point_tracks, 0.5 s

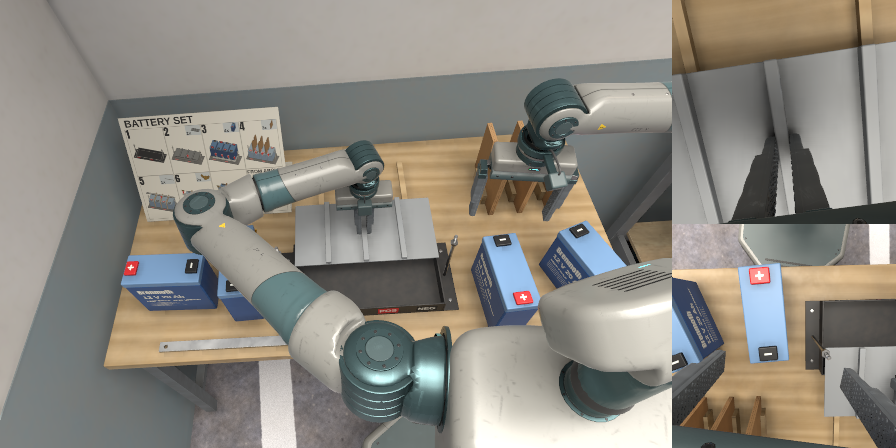R 339 -27 889, 6 55 83, -99 -8 12, 128. L 72 10 1165, 6 54 84, 100 -6 -3, 14. Base. Camera 1072, -6 -55 -84
0: (526.5, 169.6, 0.789)
1: (548.4, 212.1, 0.880)
2: (469.8, 206.6, 0.898)
10: (362.7, 199.6, 1.065)
11: (369.6, 226.5, 1.165)
12: (356.4, 227.3, 1.166)
base: (0.000, 0.000, 0.000)

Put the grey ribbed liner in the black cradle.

0: (526.6, 169.7, 0.788)
1: (548.4, 212.2, 0.879)
2: (469.9, 206.7, 0.898)
10: (364.1, 241.2, 1.021)
11: (368.5, 266.0, 1.121)
12: (360.4, 266.5, 1.122)
